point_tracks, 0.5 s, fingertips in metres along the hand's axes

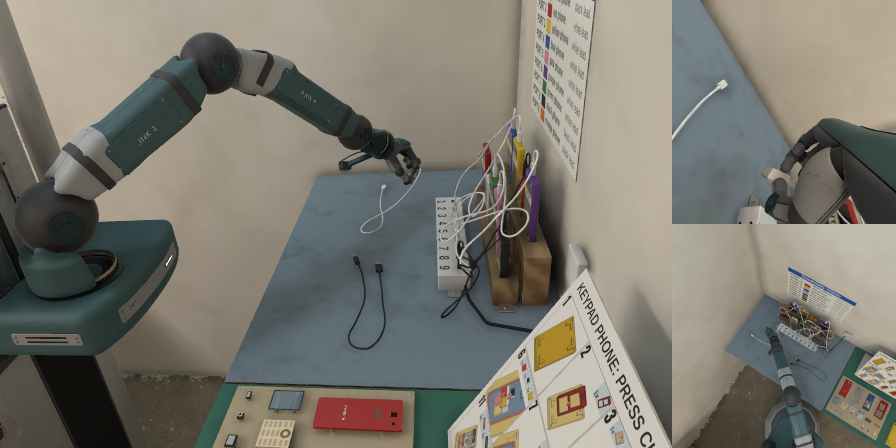R 193 -110 1295, 59 73 35, 38 -63 68, 4, tips 18 33 107, 18 58 108, 6 45 63. Base. Camera 606, -11 -88 -46
0: (387.6, 138.0, 1.253)
1: (413.7, 180.0, 1.287)
2: (416.4, 174.4, 1.303)
3 thumb: (0.018, 0.033, 0.107)
4 index: (0.018, 0.058, 0.108)
5 middle: (0.006, 0.045, 0.063)
base: (0.000, 0.000, 0.000)

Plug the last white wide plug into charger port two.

0: (390.7, 146.8, 1.231)
1: (428.1, 182.4, 1.246)
2: (428.6, 178.7, 1.263)
3 thumb: (0.019, 0.042, 0.102)
4 index: (0.020, 0.049, 0.103)
